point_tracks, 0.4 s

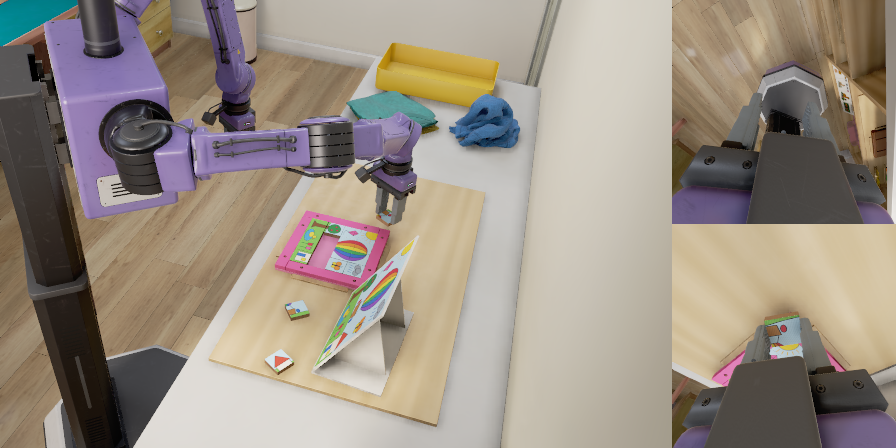R 122 -26 1519, -6 78 62, 67 49 -56, 38. L -251 -183 1681, -7 78 62, 62 52 -59, 51. Base. Camera 1781, 7 -78 -62
0: (394.1, 168.3, 1.445)
1: (379.0, 205.7, 1.535)
2: (397.0, 217.9, 1.503)
10: (235.5, 109.7, 1.607)
11: (244.2, 157.9, 1.660)
12: (229.4, 145.3, 1.702)
base: (0.000, 0.000, 0.000)

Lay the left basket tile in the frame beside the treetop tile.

0: (372.5, 168.8, 1.423)
1: (356.9, 211.8, 1.497)
2: (377.5, 213.6, 1.497)
10: (235.5, 109.7, 1.607)
11: (244.2, 157.9, 1.660)
12: (229.4, 145.2, 1.702)
